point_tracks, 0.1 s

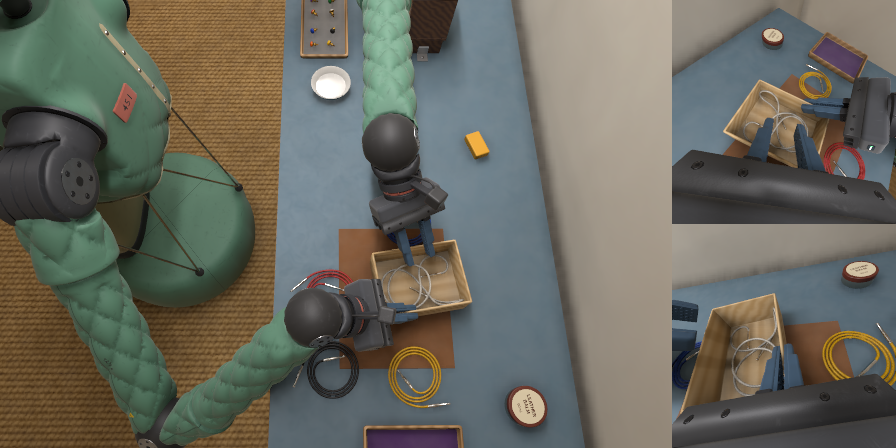R 130 158 872, 79 8 61, 17 93 -34, 4. L 143 51 846, 28 85 45, -91 39 -15, 30. Camera 924, 1 -35 -94
0: (356.2, 314.2, 0.799)
1: (406.3, 305.4, 0.876)
2: (409.2, 318.5, 0.868)
10: (402.4, 191.6, 0.792)
11: (404.9, 258.0, 0.842)
12: (430.4, 246.7, 0.850)

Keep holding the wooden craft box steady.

0: (356.2, 314.1, 0.799)
1: (406.5, 306.3, 0.875)
2: (409.0, 317.4, 0.868)
10: (391.5, 161.2, 0.783)
11: (397.6, 232.4, 0.823)
12: (423.8, 221.0, 0.830)
